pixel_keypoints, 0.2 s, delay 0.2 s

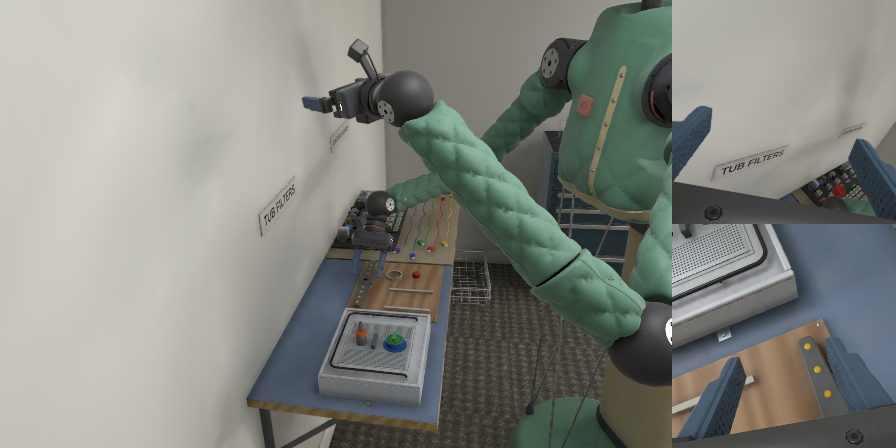R 89 142 1562, -21 96 -21, -91 -11 40, 65. L -1 -246 1001, -53 -25 81, 82 -39 41, 110. Camera 884, -7 -91 -41

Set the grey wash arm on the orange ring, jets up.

R534500557543558559516553553 L535309501
